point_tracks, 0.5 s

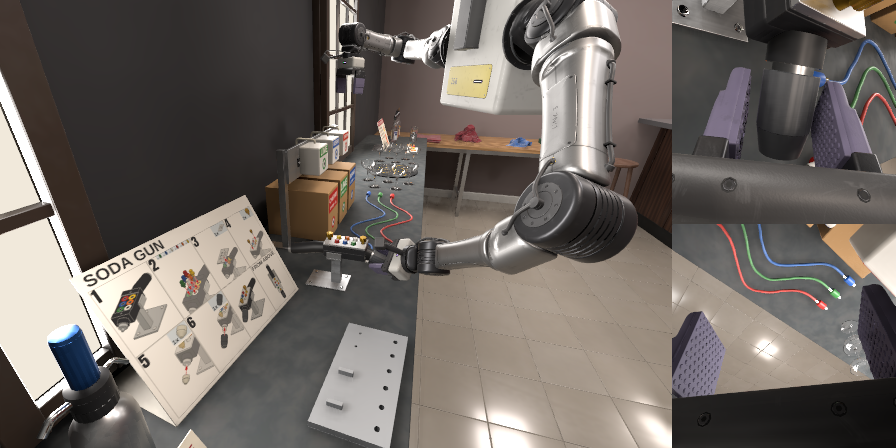R 48 -491 1139, -5 92 39, -57 -35 75, 94. L 120 98 851, -60 11 79, 41 -81 43, 44. Base. Camera 549, 1 -91 -42
0: (350.4, 51.8, 1.092)
1: (357.9, 89.4, 1.096)
2: (339.2, 88.6, 1.181)
10: (414.2, 258.1, 0.756)
11: (382.9, 249.1, 0.864)
12: (374.7, 269.1, 0.837)
base: (0.000, 0.000, 0.000)

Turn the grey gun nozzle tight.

0: (350.4, 51.8, 1.092)
1: (357.9, 89.4, 1.096)
2: (339.1, 88.6, 1.181)
10: (417.5, 275.7, 0.779)
11: (383.0, 248.0, 0.855)
12: (373.4, 269.2, 0.850)
